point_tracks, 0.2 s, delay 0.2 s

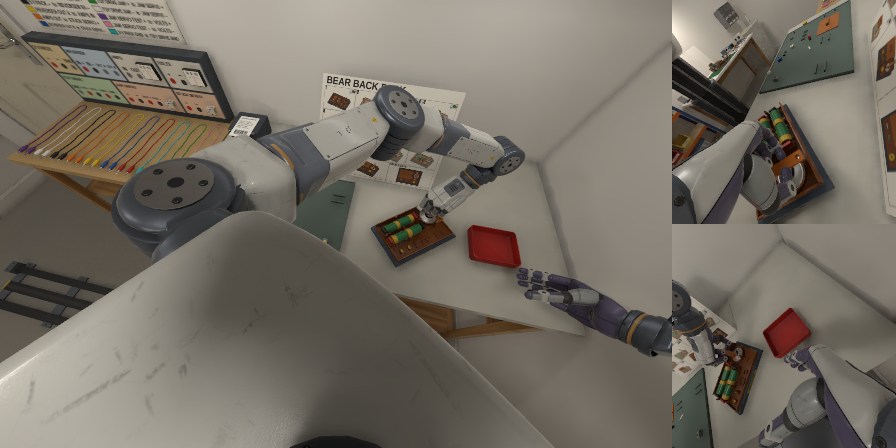R 418 129 487, -83 -13 54, 56 -20 81, 96, tips 15 -12 123, 21 106 124, 4 106 125, -13 107 122, -28 104 102. L 285 -45 687, -1 45 89, 90 -38 20, 4, tips 18 -32 107, 18 -59 108, 7 -45 62, -10 -42 56, -22 -42 51. Base. Head 47 60. Camera 633, 0 -49 -87
0: (609.7, 299.9, 0.422)
1: (531.1, 294.5, 0.440)
2: (523.9, 272.4, 0.534)
3: (0.015, -0.012, 0.123)
4: (0.021, 0.106, 0.124)
5: (0.004, 0.106, 0.125)
6: (-0.013, 0.107, 0.122)
7: (-0.028, 0.104, 0.102)
10: (445.6, 184.8, 0.580)
11: (431.2, 206.7, 0.690)
12: (424.7, 209.7, 0.685)
13: (0.018, -0.032, 0.107)
14: (0.018, -0.059, 0.108)
15: (0.007, -0.045, 0.062)
16: (-0.010, -0.042, 0.056)
17: (-0.022, -0.042, 0.051)
base: (0.000, 0.000, 0.000)
head: (0.826, 1.055)

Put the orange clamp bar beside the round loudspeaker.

10: (443.9, 187.6, 0.590)
11: (429.3, 209.1, 0.699)
12: (424.1, 211.5, 0.695)
13: (0.018, -0.039, 0.103)
14: (0.020, -0.051, 0.104)
16: (-0.010, -0.041, 0.057)
